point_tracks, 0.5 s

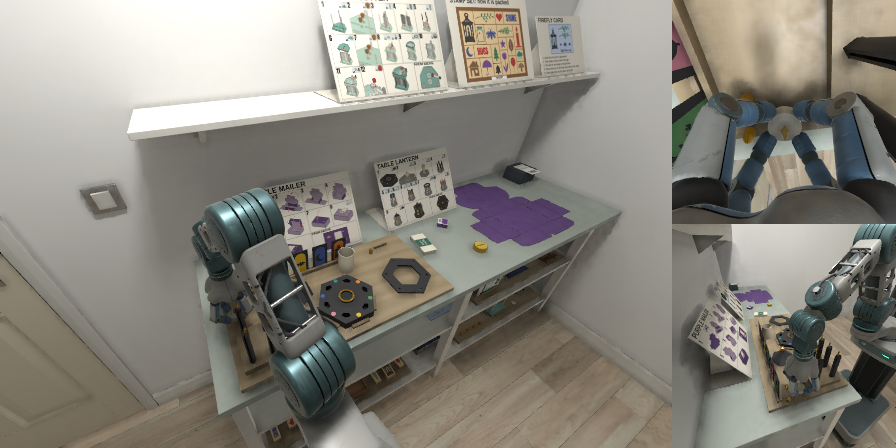R -301 260 829, 0 81 58, -44 52 -73, 33, tips 0 -25 157, 26 0 157, 0 27 157, -26 0 157. Base. Camera 751, 0 -81 -58
0: (224.0, 282.8, 0.759)
1: (239.4, 304.2, 0.848)
2: (226.8, 317.6, 0.809)
3: (0.000, -0.025, 0.157)
4: (0.026, 0.000, 0.157)
5: (0.000, 0.027, 0.157)
6: (-0.026, 0.000, 0.157)
base: (0.000, 0.000, 0.000)

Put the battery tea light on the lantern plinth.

0: (233.3, 255.3, 0.719)
1: (246.7, 282.6, 0.802)
2: (237.5, 291.8, 0.775)
3: (0.000, -0.017, 0.154)
4: (0.011, 0.000, 0.151)
5: (0.000, 0.012, 0.151)
6: (-0.013, 0.000, 0.152)
